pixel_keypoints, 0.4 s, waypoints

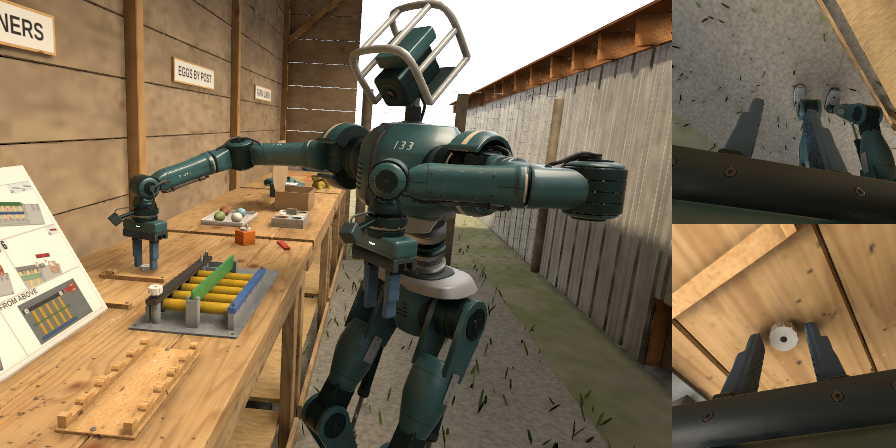R -511 106 1323, -6 98 20, -92 -13 36, 42. L 72 133 811, -5 98 20, -54 -20 82, 40. Base. Camera 421, 6 -98 -20

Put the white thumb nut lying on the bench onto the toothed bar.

R310496501319564501302559501 L547513500 B500500500
